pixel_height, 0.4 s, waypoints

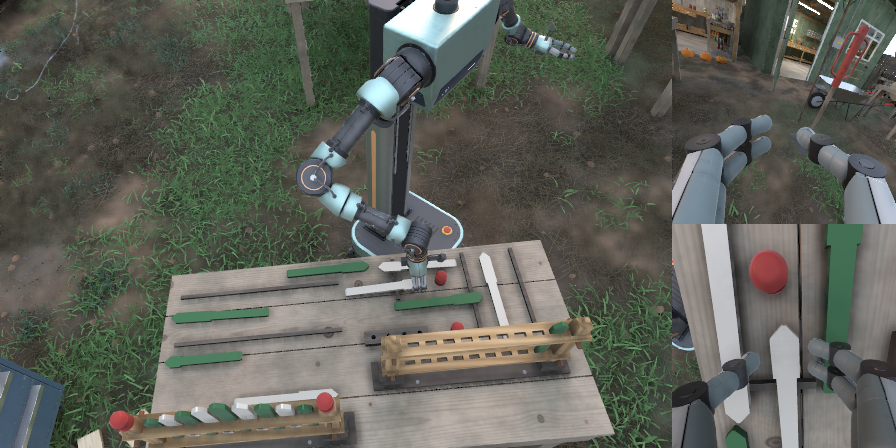R 155 1265 646, 7 100 1, 7 1 -100, 46, tips 0 -32 145, 12 31 146, -12 31 147. L 860 1185 1586, 89 19 -41, -36 -24 -90, 24, tips 0 21 146, 12 -20 147, -12 -20 146. Base. Camera 1323, -6 82 56, 100 8 0

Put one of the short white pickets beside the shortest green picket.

R415281029499500499501t500500500i500500500m500500500 L570053138500500500501t500500500i500500500m500500500 B500500500
